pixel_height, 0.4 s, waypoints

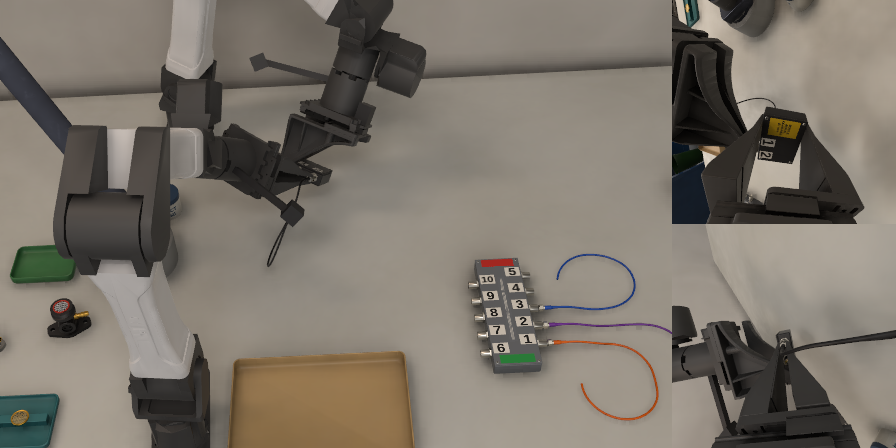R -80 823 916, 55 61 57, -40 79 -46, 7. L -103 837 977, -37 80 -47, 25 57 78, 49. Camera 931, -3 71 71, 100 4 0

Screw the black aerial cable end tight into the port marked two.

R305173114524556574498 L287157094497495493490
